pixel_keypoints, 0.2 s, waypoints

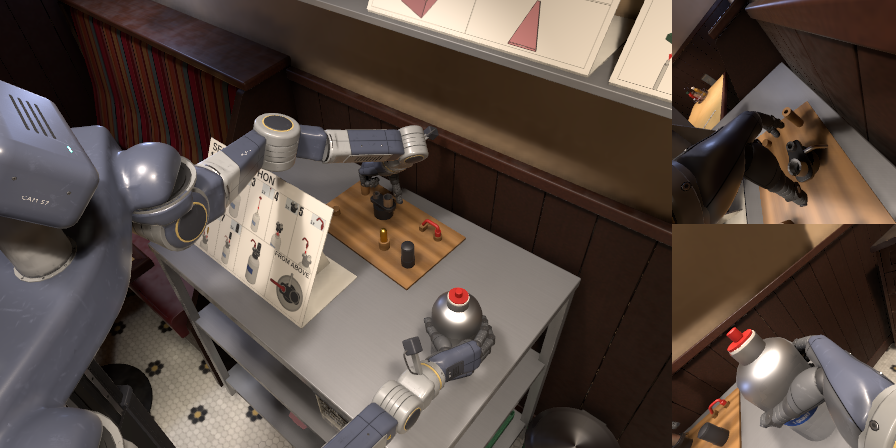R 241 196 1076, 13 -48 87, 99 -1 -16, 90, tips 16 -10 123, 22 95 125, 5 95 126, -12 95 122, -27 91 108. L 119 -90 1398, 11 70 71, 67 48 -57, 96, tips 15 12 123, 23 -106 124, 6 -96 127, -10 -40 66, -22 -39 60. Base. Camera 1902, -11 -69 -71

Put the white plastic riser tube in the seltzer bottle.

R621710506595646505643649506t495544502i499478500m500479498r500493500l500495501 L543396504561464506530436502t500495501i500509501m500497498r500501500l500500500 B500500500
